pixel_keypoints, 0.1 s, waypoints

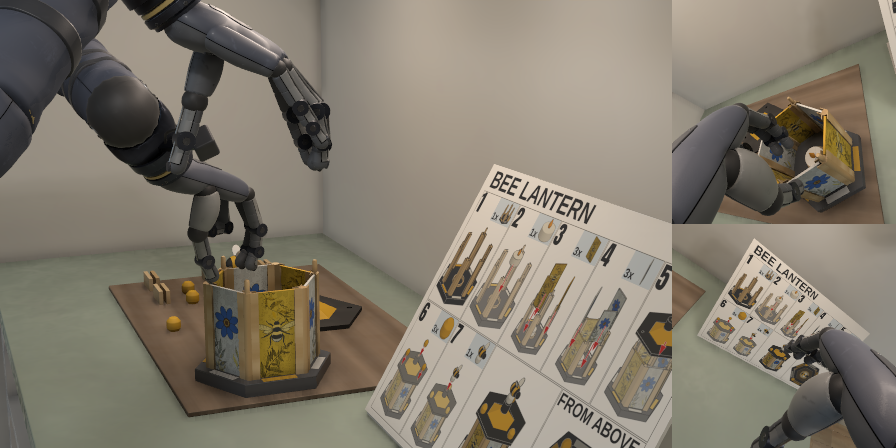R -78 -58 966, 1 98 22, 97 -7 25, 96, tips 15 -12 123, 21 106 124, 4 106 125, -13 107 122, -28 104 102. L -120 45 1260, 7 95 30, -68 27 -68, 35, tips 15 -22 124, 23 -72 125, 6 -72 125, -10 -40 66, -22 -39 60. Camera 470, -1 -98 -22

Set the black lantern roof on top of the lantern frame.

R406188500343404500474393501 L406383557397539555434518556t500502500i500498500m500498500r500500500l501500500
